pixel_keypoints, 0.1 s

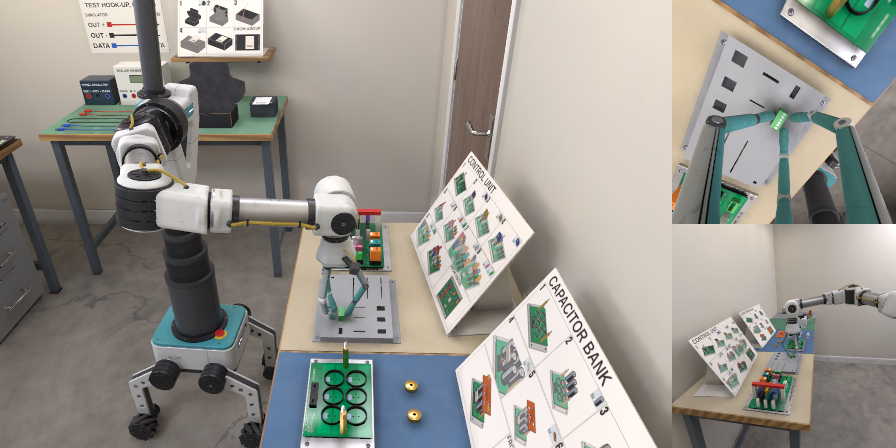R 3 200 1170, 2 86 51, -100 0 4, 24, tips 0 -23 200, 15 9 199, -13 8 199. Base. Camera 799, -2 -86 -51

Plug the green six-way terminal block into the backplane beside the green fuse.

R499565500509628500493628500t500500500i497498500m504497500 B500500500
